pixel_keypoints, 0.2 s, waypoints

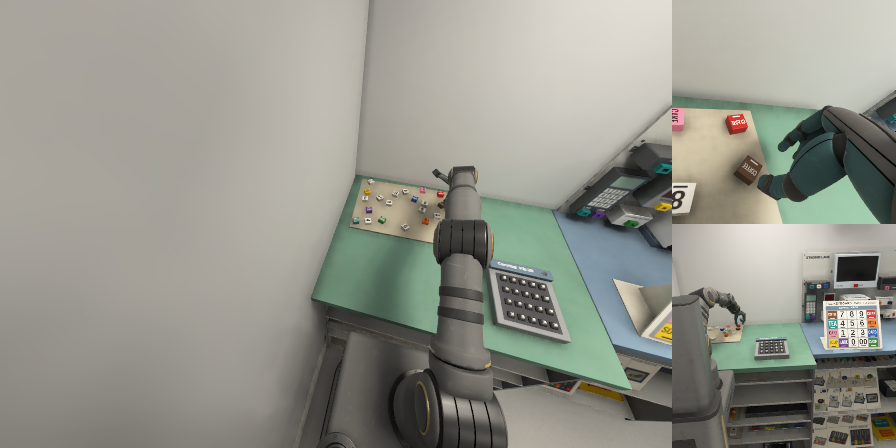R 425 -89 835, -10 48 87, 88 -36 31, 21, tips 13 16 104, 13 62 106, 5 37 63. Base. Camera 638, 0 -64 -77

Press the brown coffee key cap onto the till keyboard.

R628433511606466512612462508t500500500i500500500m500500500 B500500500
